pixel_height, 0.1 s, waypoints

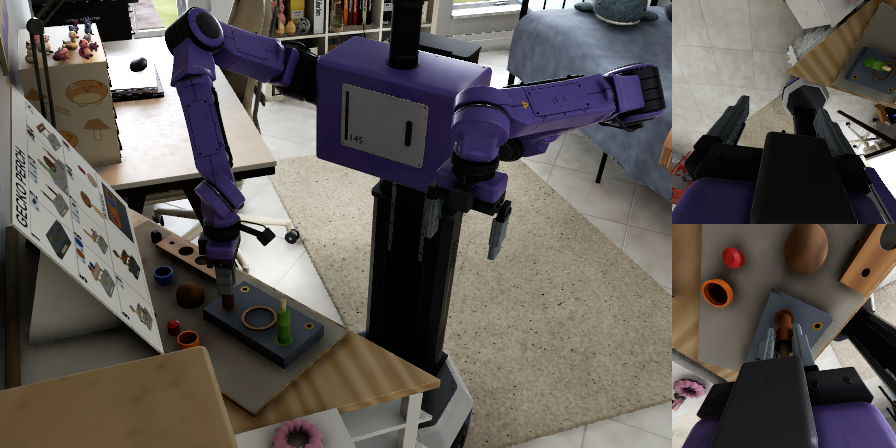R -187 905 1111, 1 100 0, 5 0 100, 24. L 220 640 912, 1 100 2, -86 0 52, 94. Base. Camera 1006, 2 56 83, 100 -3 0

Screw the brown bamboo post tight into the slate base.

R226283101500524501488 L462238366 B499500500
